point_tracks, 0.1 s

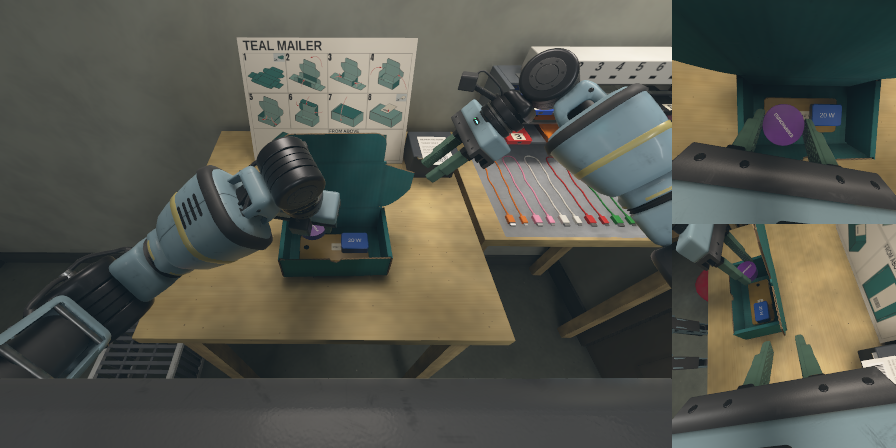R 182 -107 548, -63 49 61, -1 -78 62, 32. L -46 1 567, 6 31 95, 98 15 -11, 53. Base. Head 0 52. Camera 1381, 0 -62 -78
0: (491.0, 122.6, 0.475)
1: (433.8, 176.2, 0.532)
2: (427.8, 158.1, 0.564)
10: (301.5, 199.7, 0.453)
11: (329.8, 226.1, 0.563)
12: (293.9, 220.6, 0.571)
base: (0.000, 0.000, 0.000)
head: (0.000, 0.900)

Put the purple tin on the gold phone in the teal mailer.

0: (490.9, 122.6, 0.475)
1: (433.7, 176.2, 0.531)
2: (427.7, 158.1, 0.564)
10: (302.3, 205.6, 0.464)
11: (327.7, 230.1, 0.575)
12: (296.9, 225.3, 0.582)
head: (0.003, 0.900)
